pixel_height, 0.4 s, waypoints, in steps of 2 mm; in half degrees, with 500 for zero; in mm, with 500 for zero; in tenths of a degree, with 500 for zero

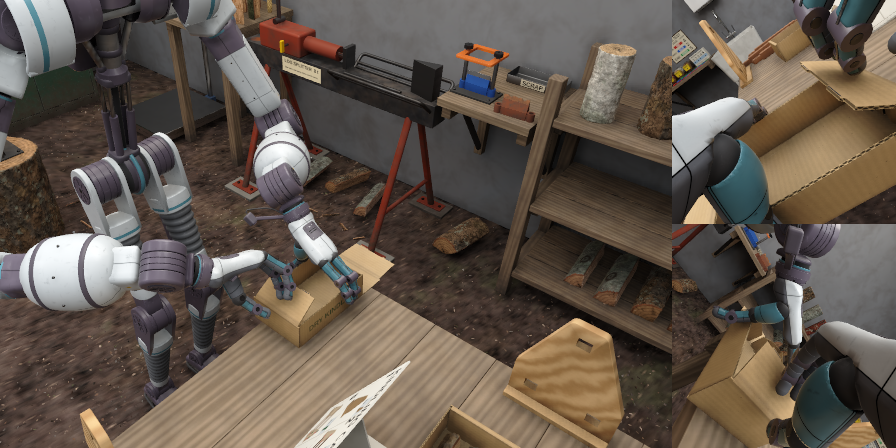R -118 872 851, 56 82 -13, 64 -32 70, 32, tips 22 31 153, 29 80 154, 6 85 155. L -24 950 977, 9 99 -8, -74 12 66, 119, tips 21 38 135, 29 -156 134, 6 -148 142. Base. Camera 1772, 1 62 79, 100 -1 0

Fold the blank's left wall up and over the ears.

R279308433494497529503t500500500i501507501m500500500 L319285411500501500500t500502498i500499499m500499499 B500500500
